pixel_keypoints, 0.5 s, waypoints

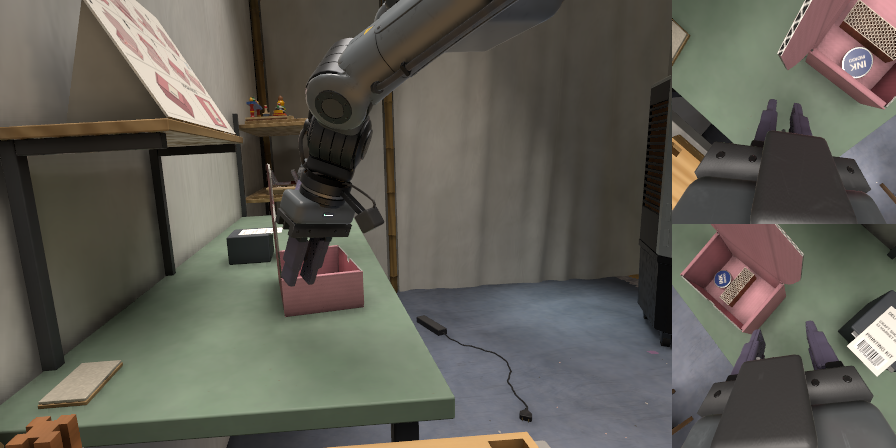R -68 -49 968, -28 87 -41, -87 -5 49, 60. L -54 73 580, -28 89 36, 80 1 60, 22. Base. Camera 268, -6 -98 -17

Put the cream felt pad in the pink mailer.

R486409500 L399519433363628402344635377 B500500500
